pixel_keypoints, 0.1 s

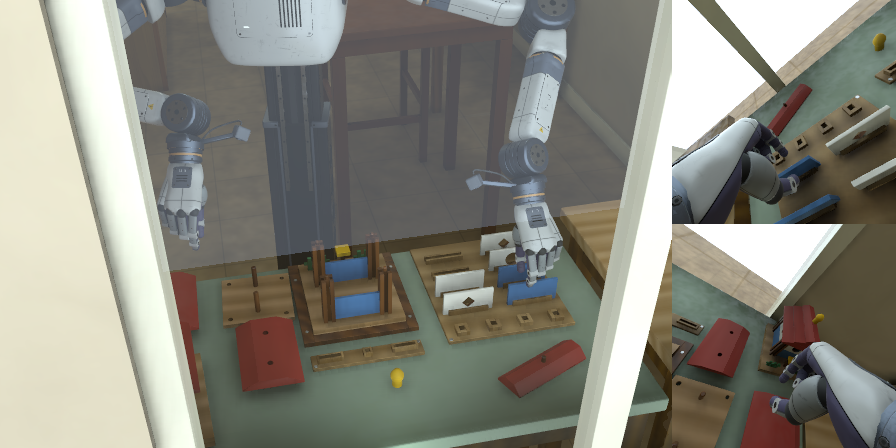R -253 25 1488, 4 82 58, -7 58 -81, 11, tips 15 28 125, 15 65 125, 6 43 74, -10 40 66, -21 39 59. L 365 96 1568, 4 82 57, -18 -56 81, 17, tips 16 -24 124, 15 -69 125, 6 -44 75, -10 -40 66, -21 -39 59. Base. Camera 1066, -4 -82 -57

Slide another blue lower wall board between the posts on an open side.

R352436500363512499360525502t500500500i500500500m500500500r500500500l500500499 L693498501684567500690581503t500497500i500502500m500500500r500500501l501500500 B500500500
